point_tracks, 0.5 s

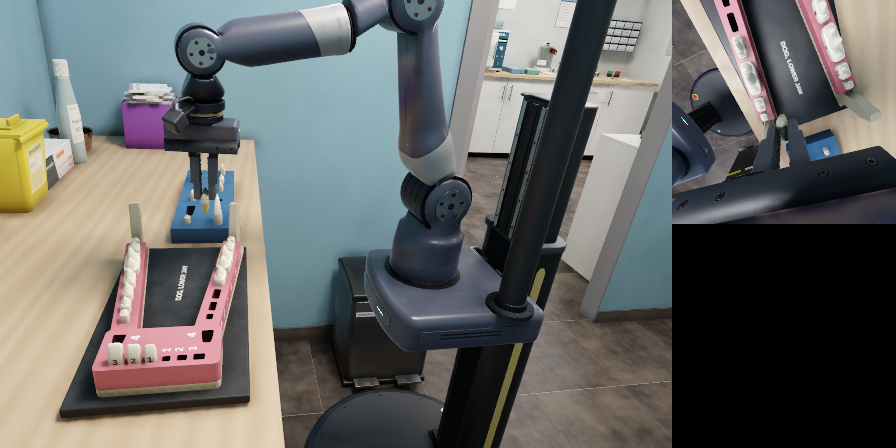R -219 -55 772, -9 90 43, -99 -4 -13, 13. Base. Camera 453, 8 -90 -42
0: (201.5, 118.7, 0.721)
1: (214.2, 190.6, 0.774)
2: (194.2, 189.7, 0.770)
base: (0.000, 0.000, 0.000)

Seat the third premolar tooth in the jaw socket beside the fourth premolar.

0: (209.0, 145.5, 0.617)
1: (218.8, 226.4, 0.669)
2: (204.7, 225.7, 0.667)
